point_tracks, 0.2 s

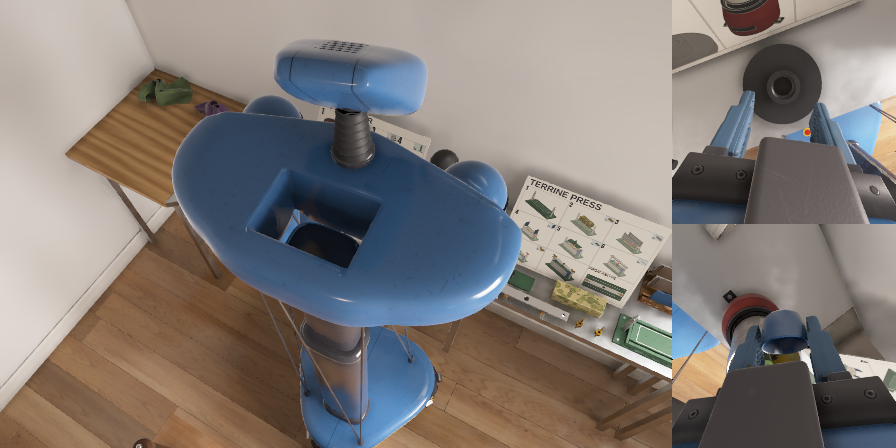R 345 -101 1593, 23 29 93, 76 -65 2, 46. L 59 -74 1770, 37 33 87, 50 72 -49, 60. Base. Camera 1549, -6 -53 -85
0: (444.5, 176.3, 1.481)
1: (437.5, 197.6, 1.592)
2: (453.6, 183.8, 1.593)
10: (339.4, 188.2, 1.665)
11: (358.0, 209.8, 1.750)
12: (346.3, 193.7, 1.789)
base: (0.000, 0.000, 0.000)

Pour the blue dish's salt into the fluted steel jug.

0: (444.5, 176.3, 1.481)
1: (438.7, 196.5, 1.592)
2: (452.4, 184.8, 1.593)
